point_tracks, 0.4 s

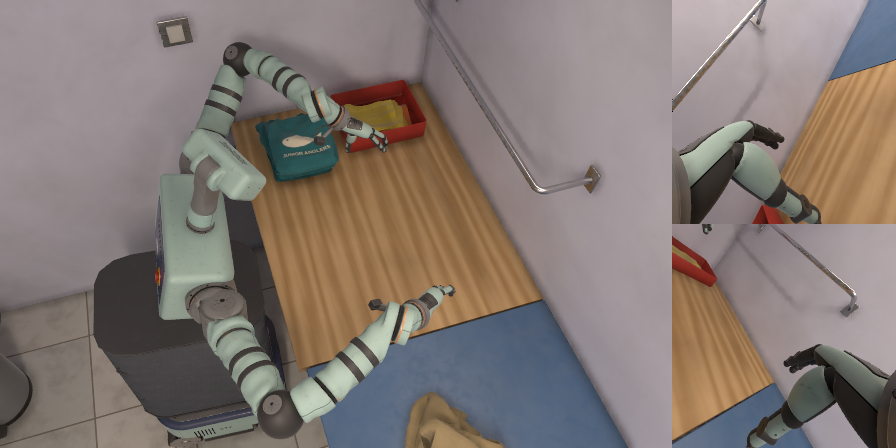R 223 190 1372, 24 37 90, 70 -70 11, 81, tips 12 -10 103, 18 89 104, 3 90 105. L 82 -205 1626, 20 51 84, -98 3 21, 81, tips 12 10 103, 18 -89 104, 3 -90 105. Base. Camera 2265, 0 -57 -82
0: (426.9, 291.2, 1.265)
1: (416.9, 321.1, 1.367)
2: (446.8, 289.8, 1.378)
3: (0.012, -0.010, 0.103)
4: (0.018, 0.089, 0.104)
5: (0.003, 0.090, 0.105)
10: (357.6, 119.2, 1.526)
11: (346.9, 149.1, 1.637)
12: (383.3, 146.9, 1.616)
13: (0.012, 0.010, 0.103)
14: (0.018, -0.089, 0.104)
15: (0.003, -0.090, 0.105)
base: (0.000, 0.000, 0.000)

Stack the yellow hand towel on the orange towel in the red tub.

done
